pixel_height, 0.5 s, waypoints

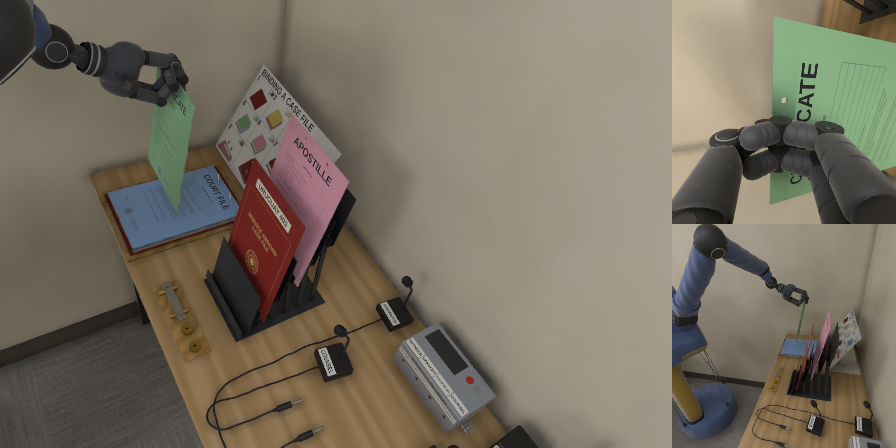R -229 633 928, 74 48 47, -41 88 -26, 0, tips 0 2 163, 15 -26 120, -15 -26 120. Base. Camera 1014, 13 73 67, 98 -18 0

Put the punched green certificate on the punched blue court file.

R155116313498500502500t500514489i500498500m500498501 B500500500
